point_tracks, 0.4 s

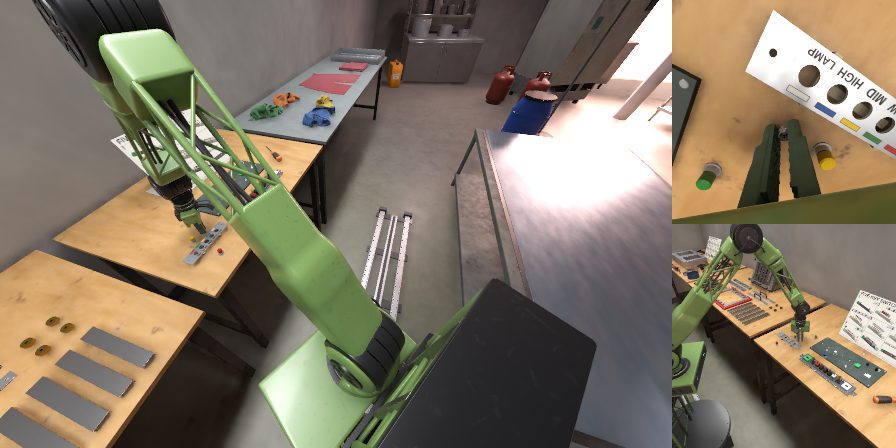R -525 31 890, 0 68 74, 47 65 -60, 11. Base. Camera 676, 0 -68 -74
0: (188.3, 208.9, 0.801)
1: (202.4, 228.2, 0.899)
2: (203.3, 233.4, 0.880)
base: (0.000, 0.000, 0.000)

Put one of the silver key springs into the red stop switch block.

0: (196.8, 194.5, 0.801)
1: (209.2, 215.9, 0.897)
2: (211.8, 219.7, 0.882)
